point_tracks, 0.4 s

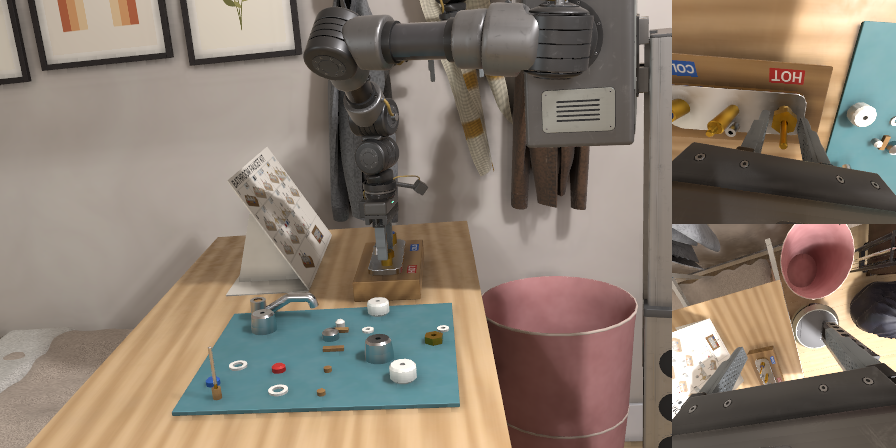R 306 -378 1887, 11 96 26, 98 -6 -16, 110. L 106 57 1596, 10 96 27, -29 28 -91, 40. Base. Camera 575, -10 -96 -26
0: (452.9, 24.7, 1.856)
1: (430.1, 76.0, 1.898)
2: (482.1, 71.0, 1.877)
10: (379.7, 195.2, 1.564)
11: (381.1, 254.1, 1.569)
12: (387.5, 245.3, 1.623)
base: (0.000, 0.000, 0.000)

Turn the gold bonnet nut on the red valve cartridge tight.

0: (452.8, 24.7, 1.856)
1: (430.0, 76.1, 1.898)
2: (482.0, 71.1, 1.877)
10: (379.7, 195.4, 1.564)
11: (383.8, 254.2, 1.567)
12: (385.0, 245.6, 1.624)
